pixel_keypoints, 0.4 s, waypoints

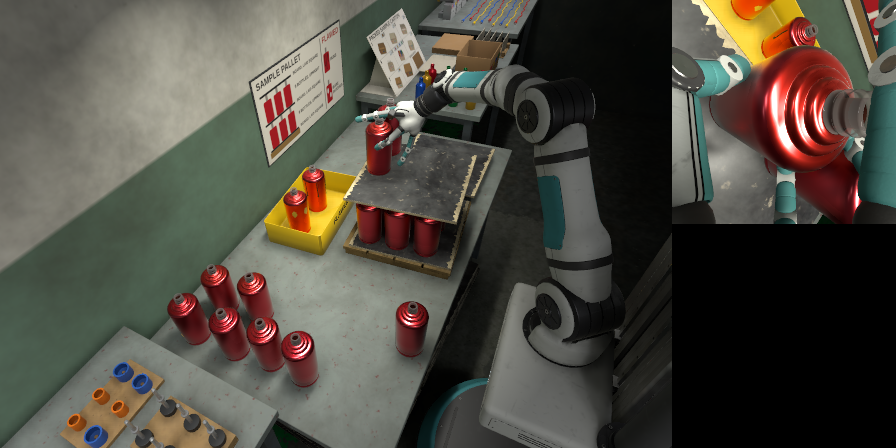R 145 -265 1249, -62 38 69, 34 -66 67, 79, tips 0 -52 146, 96 -31 143, 30 39 147, -23 35 146, -89 -29 145. Base. Camera 1040, -8 -72 -69

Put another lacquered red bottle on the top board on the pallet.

R580320473545369474555341480t500493500i506498496m504506499r494506500l492497496 B500500500
